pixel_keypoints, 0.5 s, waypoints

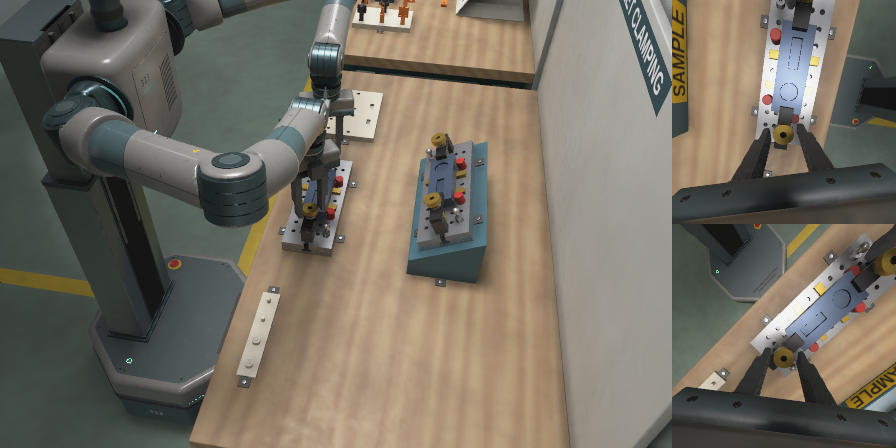R -60 -38 1397, -1 69 72, 88 -33 34, 47. L -24 -191 1545, 0 69 72, -99 9 -9, 47. Base. Camera 1936, 1 -69 -72

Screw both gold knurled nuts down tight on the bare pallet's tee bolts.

R472416500462485496483464504 L489330500478393496502384504 B500500500
